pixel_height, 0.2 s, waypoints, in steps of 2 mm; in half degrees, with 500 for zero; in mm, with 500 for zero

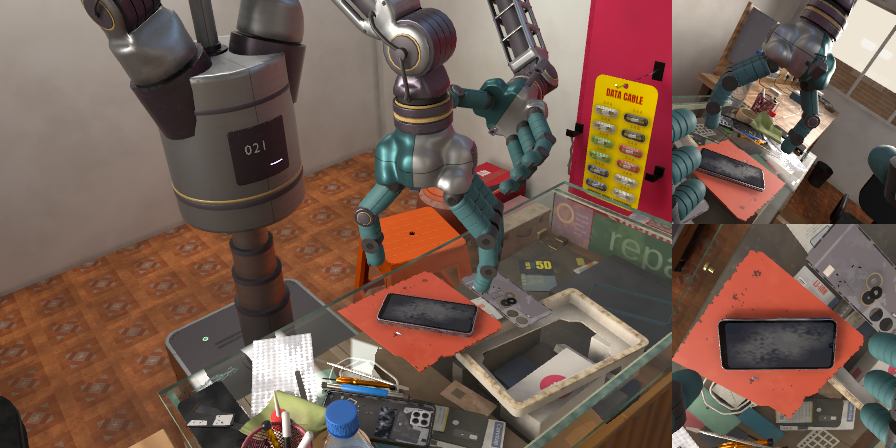R 99 582 818, 2 100 -1, 94 -3 -33, 151, tips 0 -91 232, 37 88 235, 0 88 235, -37 89 235. L 222 493 1052, -53 0 -85, -73 -51 46, 157, tips 0 94 232, 37 -91 234, 0 -91 234, -37 -91 234. Camera 1659, -5 52 85, 100 9 0

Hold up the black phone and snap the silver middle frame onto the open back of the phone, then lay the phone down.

R428253543501500501500t500500500i500501500m500500500r500500500 L479141583501500499499t500500500i500499500m500500500r500499500
